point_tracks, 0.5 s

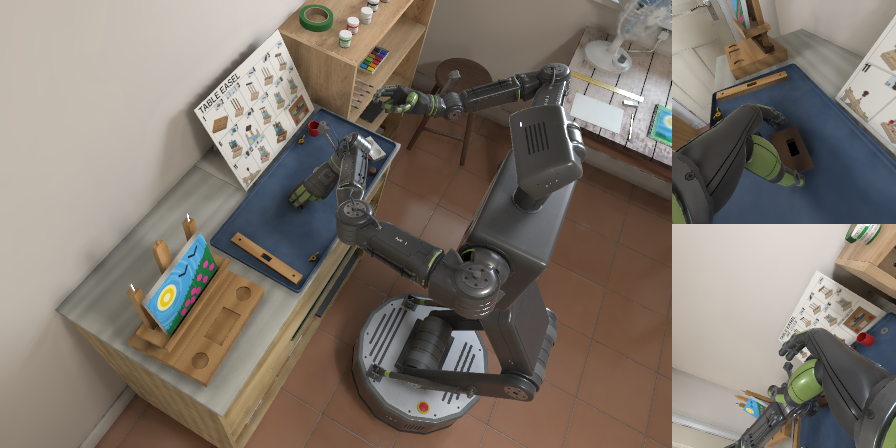R 143 -335 1403, -65 43 -63, -73 -58 35, 51, tips 15 14 124, 23 79 125, 6 79 125, -10 40 66, -21 39 60. L -96 -102 1521, -45 27 85, 54 -68 50, 86, tips 15 4 125, 24 -97 125, 6 -97 126, -10 -40 66, -22 -39 59. Base. Camera 1276, 10 -53 -84
0: (410.2, 90.9, 1.479)
1: (396.3, 108.9, 1.391)
2: (376.7, 96.2, 1.416)
3: (0.015, 0.014, 0.124)
4: (0.023, 0.079, 0.125)
5: (0.006, 0.079, 0.125)
6: (-0.010, 0.040, 0.066)
7: (-0.021, 0.039, 0.060)
10: (319.8, 175.1, 1.419)
11: (313.0, 177.9, 1.547)
12: (292.9, 200.6, 1.495)
13: (0.015, 0.004, 0.125)
14: (0.024, -0.097, 0.125)
15: (0.006, -0.097, 0.126)
16: (-0.010, -0.040, 0.066)
17: (-0.022, -0.039, 0.059)
base: (0.000, 0.000, 0.000)

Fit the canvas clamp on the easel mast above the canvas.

0: (410.2, 90.9, 1.479)
1: (396.2, 108.9, 1.391)
2: (376.7, 96.2, 1.416)
3: (0.016, 0.014, 0.124)
10: (318.9, 178.2, 1.430)
11: (312.2, 180.7, 1.559)
12: (292.3, 203.4, 1.506)
13: (0.015, 0.003, 0.125)
14: (0.024, -0.097, 0.126)
15: (0.006, -0.098, 0.126)
17: (-0.021, -0.039, 0.059)
